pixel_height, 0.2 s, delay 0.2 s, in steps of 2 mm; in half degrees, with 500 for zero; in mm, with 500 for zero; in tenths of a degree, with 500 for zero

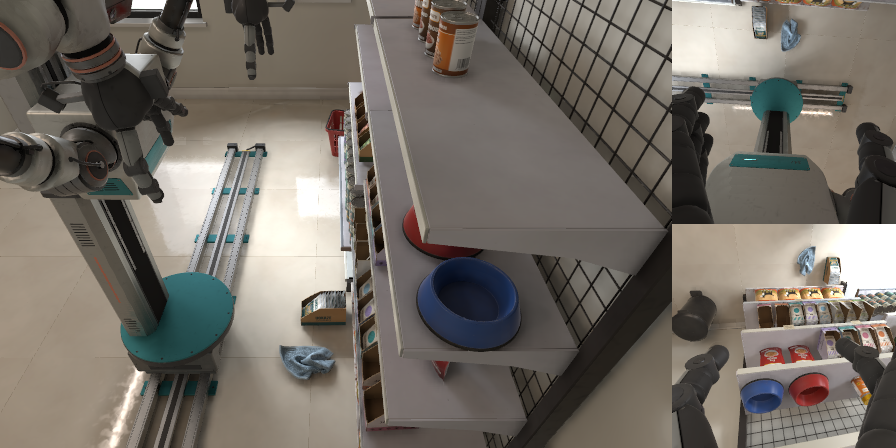R -247 331 500, 14 98 17, -11 -16 98, 95, tips 0 -60 145, 23 100 131, 0 54 146, -23 100 131. L -182 364 976, 1 100 0, -1 0 -100, 126, tips 0 76 145, 23 -74 147, 0 -74 147, -23 -74 147. Base. Camera 1633, 0 67 74, 100 -1 0

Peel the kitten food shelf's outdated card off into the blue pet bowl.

R207213616523489478471t500512500i500503497m500481500r500503497 L246046634500500501500 B500500500
